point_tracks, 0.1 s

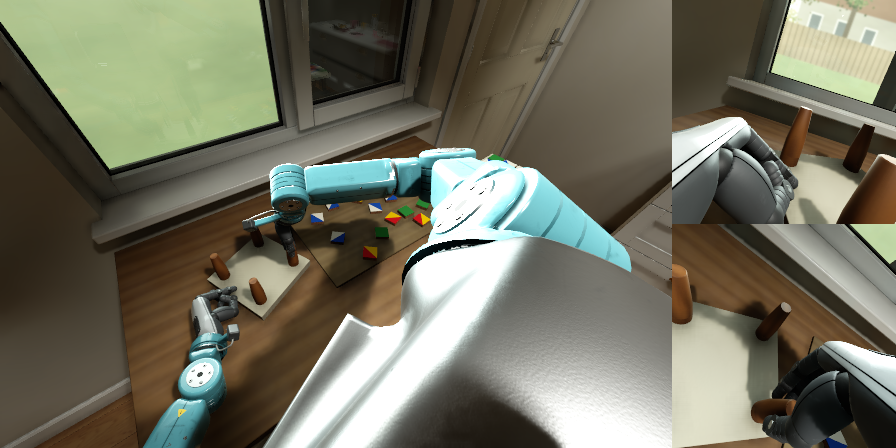R -115 61 657, 10 85 51, -35 -45 82, 19, tips 15 30 124, 21 63 125, 4 65 125. L -247 161 637, 33 -29 90, 89 43 -18, 0, tips 21 -44 80, 17 -50 125, 6 -43 74. Base. Head -57 47. Camera 1384, 0 -69 -73
0: (278.5, 204.4, 0.596)
1: (290.3, 251.7, 0.642)
2: (287.1, 243.6, 0.673)
3: (0.015, 0.030, 0.124)
4: (0.021, 0.063, 0.125)
5: (0.004, 0.065, 0.125)
10: (191.3, 321.1, 0.529)
11: (235.4, 292.1, 0.636)
12: (228.6, 288.1, 0.639)
13: (0.021, -0.044, 0.080)
14: (0.017, -0.050, 0.125)
15: (0.006, -0.043, 0.074)
base: (0.000, 0.000, 0.000)
head: (-1.003, 0.813)

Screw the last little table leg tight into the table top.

0: (285.2, 204.2, 0.600)
1: (287.6, 250.8, 0.648)
2: (289.8, 245.2, 0.669)
3: (0.015, 0.039, 0.121)
4: (0.021, 0.058, 0.124)
5: (0.004, 0.061, 0.124)
10: (190.4, 324.5, 0.534)
11: (234.1, 295.9, 0.641)
12: (227.3, 292.0, 0.645)
13: (0.022, -0.045, 0.081)
14: (0.014, -0.060, 0.126)
